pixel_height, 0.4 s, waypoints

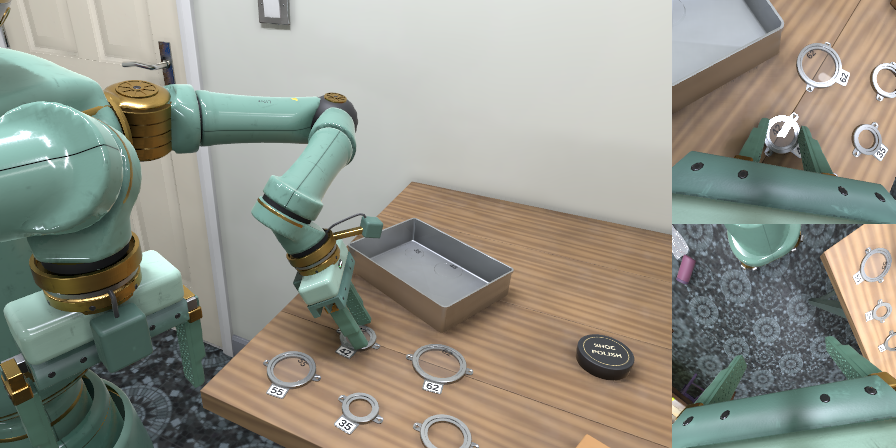R -172 339 308, 0 100 0, 74 0 68, 110. L 34 489 588, 46 88 -7, -15 0 -99, 41. Camera 510, 0 48 88, 100 0 0

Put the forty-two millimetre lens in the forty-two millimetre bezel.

R126406171 L359327021500500500515
